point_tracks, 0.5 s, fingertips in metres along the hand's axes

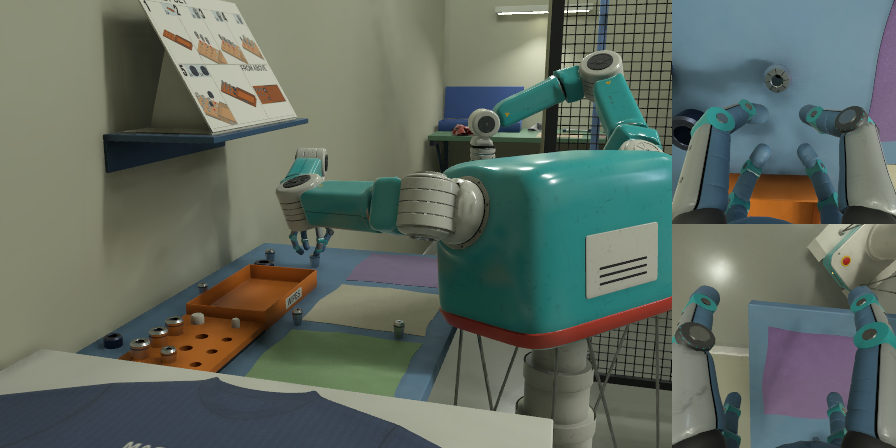R 359 -35 1733, 1 98 22, -84 13 -53, 126, tips 0 -73 123, 72 0 123, 0 72 123, -72 0 123. L -60 60 1702, -1 96 28, 89 -12 44, 40, tips 0 27 123, 27 0 123, 0 -27 123, -27 0 123. Base. Camera 488, -1 -98 -22
0: (481.4, 160.7, 1.707)
1: (500.7, 205.5, 1.771)
2: (457.7, 212.2, 1.694)
3 thumb: (0.000, -0.073, 0.123)
4 index: (0.072, 0.000, 0.123)
5 middle: (0.000, 0.072, 0.123)
6 ring: (-0.072, 0.000, 0.123)
10: (310.5, 199.7, 1.669)
11: (321.6, 245.8, 1.715)
12: (299.3, 249.1, 1.689)
13 thumb: (0.000, 0.027, 0.123)
14 index: (0.027, 0.000, 0.123)
15 middle: (0.000, -0.027, 0.123)
16 ring: (-0.027, 0.000, 0.123)
base: (0.000, 0.000, 0.000)

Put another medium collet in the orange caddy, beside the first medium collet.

0: (481.5, 160.7, 1.707)
1: (500.8, 205.5, 1.771)
2: (457.8, 212.2, 1.694)
10: (314.4, 199.4, 1.705)
11: (325.0, 244.5, 1.752)
12: (303.3, 247.6, 1.725)
13 thumb: (0.000, 0.026, 0.123)
14 index: (0.026, 0.000, 0.123)
15 middle: (0.000, -0.026, 0.123)
